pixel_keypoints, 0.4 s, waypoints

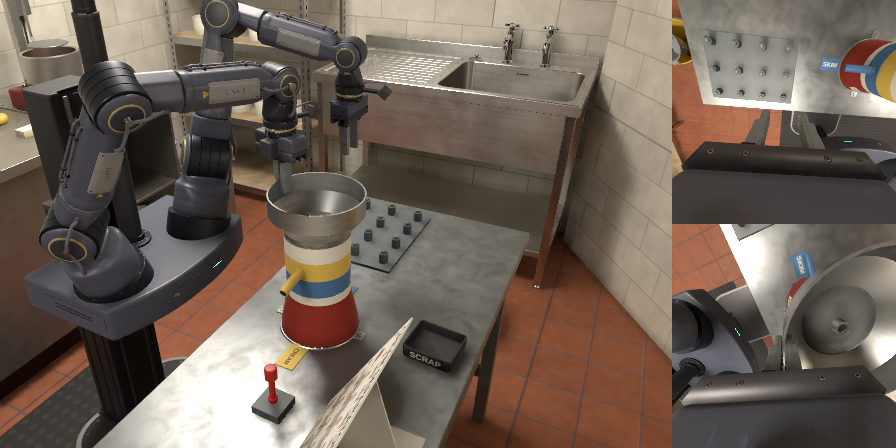R -111 -79 1194, 0 87 49, 74 33 -58, 3. L 33 -191 1385, 1 87 50, -46 44 -77, 40. Base. Camera 839, -1 -87 -50

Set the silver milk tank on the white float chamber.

R443365501444443499450447502 L513312500507389500518377500 B500500500
